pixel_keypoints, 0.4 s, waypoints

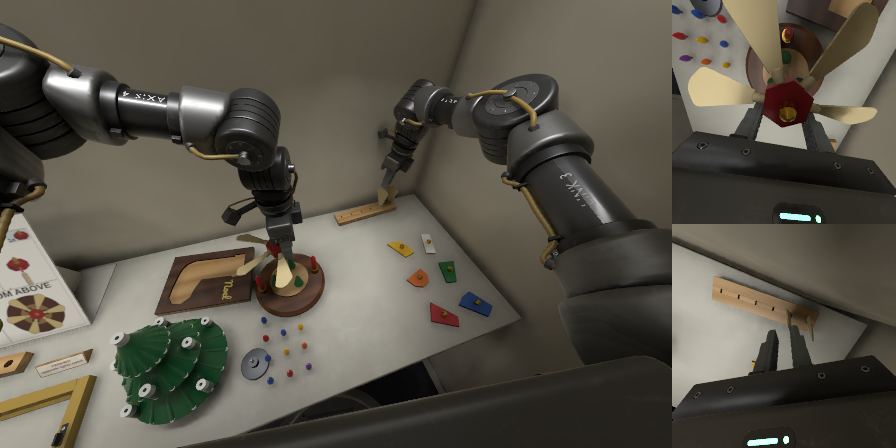R 173 -142 765, -18 60 78, 61 -55 57, 18. L -116 48 530, 0 68 73, -24 -71 66, 51. Base. Camera 606, 0 -68 -74

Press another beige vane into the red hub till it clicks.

R562396511548442514553435512 L440473500449514495452545506 B500500500
